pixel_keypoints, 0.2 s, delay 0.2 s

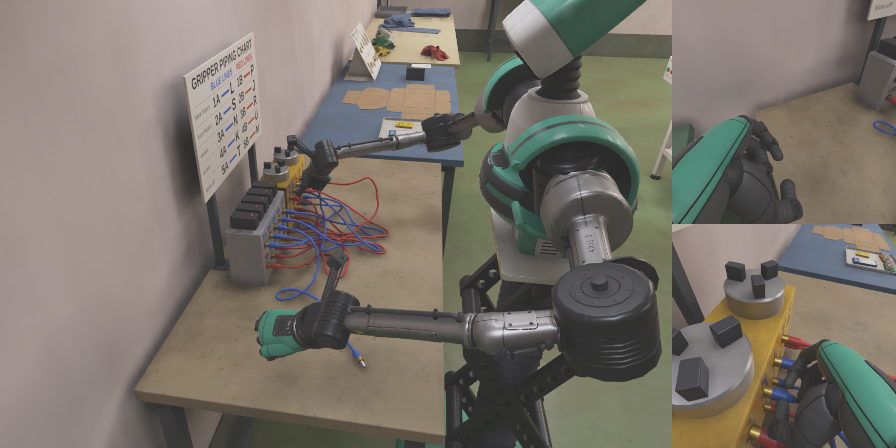R -107 -93 1502, -48 72 49, 23 -44 87, 6, tips 17 31 106, 18 61 107, 6 44 66, -10 41 58, -22 41 52. L -80 201 889, 10 48 87, 98 11 -17, 13, tips 18 -28 106, 17 -67 108, 6 -43 74, -10 -40 66, -22 -39 60. Base. Camera 818, 0 -85 -53

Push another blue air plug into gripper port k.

R482407501462458498466450505t500492501i498507501m500500507r500500505l501499507 L440635501464669500443665501t500500500i500500500m500500500r500500500l500500500 B500500500
